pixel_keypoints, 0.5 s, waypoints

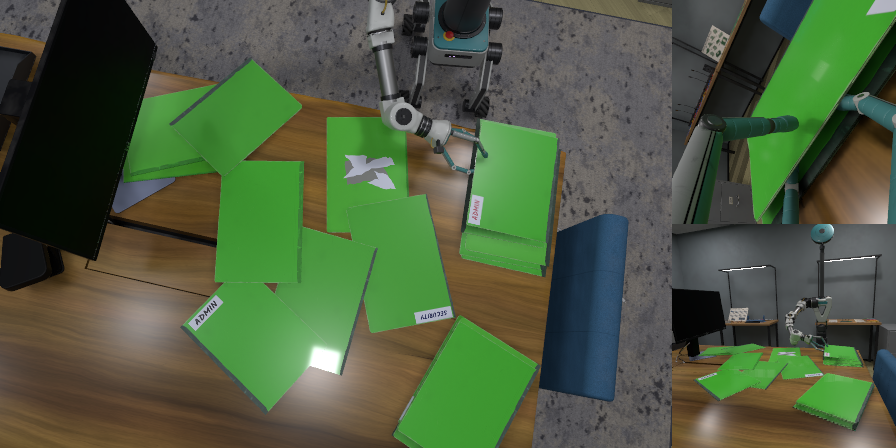R 446 -203 1463, 92 34 21, -28 17 94, 58, tips 0 10 193, 37 34 200, -35 31 200. Base. Camera 1418, 1 -25 -97

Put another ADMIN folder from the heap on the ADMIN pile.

R615373500659389497641403502t500500500i500500500m494501500 B500500500
